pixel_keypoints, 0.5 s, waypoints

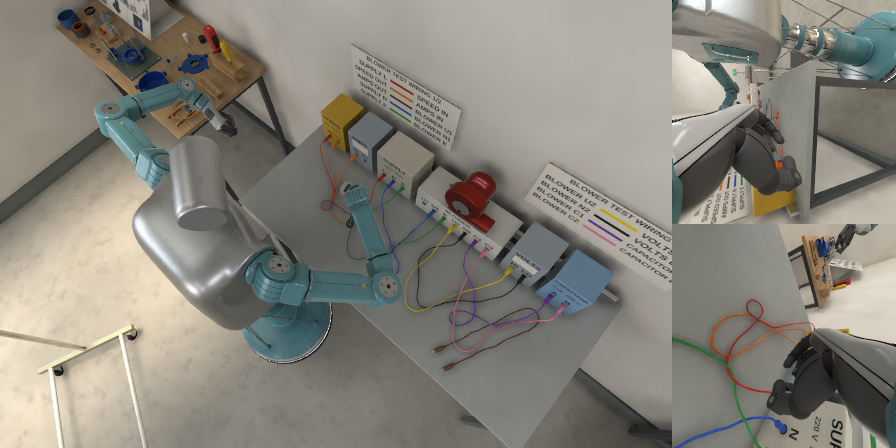R 87 -97 1419, 51 14 85, -65 -58 49, 12, tips 17 28 107, 17 67 108, 6 43 74. L -388 -379 1559, 67 7 74, -37 -83 42, 13, tips 17 -27 107, 17 -67 108, 6 -44 74. Base. Camera 1358, -11 -41 -91

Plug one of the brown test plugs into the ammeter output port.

R532485449546524436542509446t500500500i500500500m500500500 L373342500399347501402361498t500500500i500500500m500500500
